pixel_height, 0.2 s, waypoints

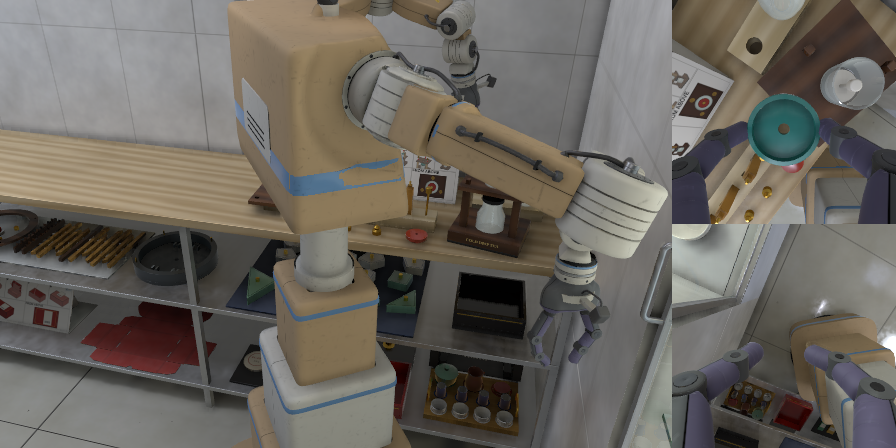R 363 662 730, 0 99 -12, -99 -2 -15, 33, tips 0 -25 146, 0 25 146. L 352 561 1462, 24 97 10, 38 0 -92, 53, tips 0 35 146, 0 -35 146. Base. Camera 838, 0 49 87, 100 0 0

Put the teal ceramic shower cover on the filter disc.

R559356175500500500499t500499500i500500500 L488139277500508500486t500485497i500521495 B500500500
